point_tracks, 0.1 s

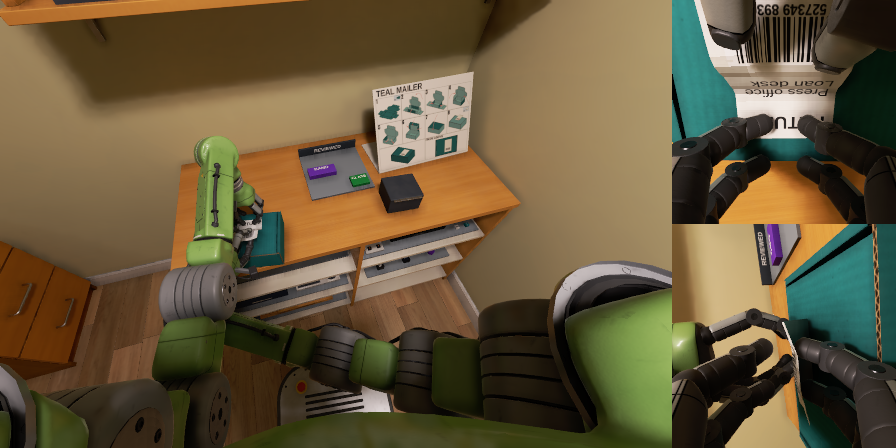R -262 33 694, 11 -61 79, -4 79 61, 15, tips 18 -15 147, 18 16 147, -18 20 146, -18 -16 147. L -271 -22 768, -1 53 85, -99 9 -7, 18, tips 18 17 146, 18 -16 146, -18 -18 147, -18 19 147. Base. Camera 1471, 0 -57 -82
0: (221.7, 266.3, 0.600)
1: (240.7, 229.8, 0.684)
2: (243.1, 239.3, 0.705)
3: (0.018, -0.015, 0.147)
4: (0.018, 0.016, 0.147)
5: (-0.018, 0.020, 0.146)
6: (-0.018, -0.016, 0.147)
10: (235.1, 191.3, 0.666)
11: (241.8, 216.5, 0.767)
12: (254.2, 215.4, 0.769)
13: (0.018, 0.017, 0.146)
14: (0.018, -0.016, 0.146)
15: (-0.018, -0.018, 0.147)
16: (-0.018, 0.019, 0.147)
base: (0.000, 0.000, 0.000)

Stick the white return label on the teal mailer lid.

0: (221.3, 268.5, 0.597)
1: (240.4, 231.4, 0.680)
2: (242.9, 241.0, 0.702)
3: (0.019, -0.015, 0.147)
4: (0.018, 0.016, 0.146)
5: (-0.018, 0.018, 0.147)
10: (235.3, 193.0, 0.670)
11: (240.6, 217.9, 0.770)
12: (255.8, 216.6, 0.773)
13: (0.018, 0.022, 0.148)
14: (0.018, -0.021, 0.148)
15: (-0.018, -0.019, 0.147)
16: (-0.018, 0.018, 0.147)
base: (0.000, 0.000, 0.001)
